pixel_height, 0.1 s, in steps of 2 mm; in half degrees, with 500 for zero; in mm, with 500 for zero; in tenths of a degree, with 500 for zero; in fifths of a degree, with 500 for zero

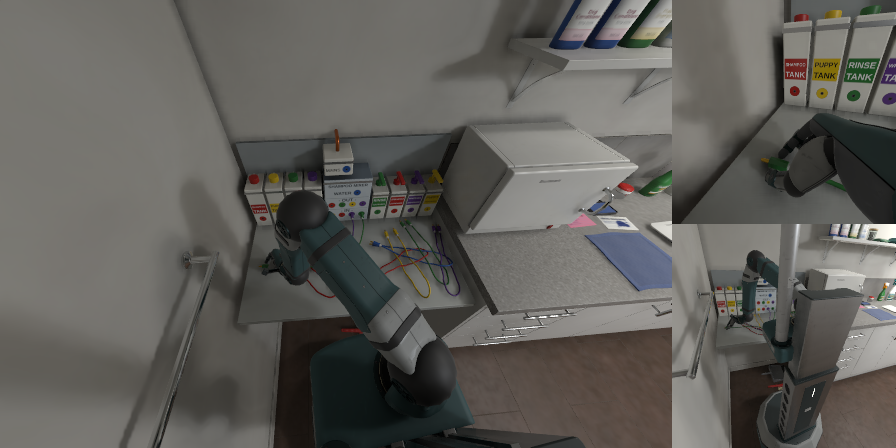R -282 798 463, -67 74 -1, -6 -4 100, 12, tips 18 28 124, 15 67 125, 6 43 70. Base. Head -10 49. Camera 1661, 0 76 65, 100 0 0

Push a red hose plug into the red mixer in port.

R266265431500500500502t497501500i500497499m500500504 B500500500 E499500
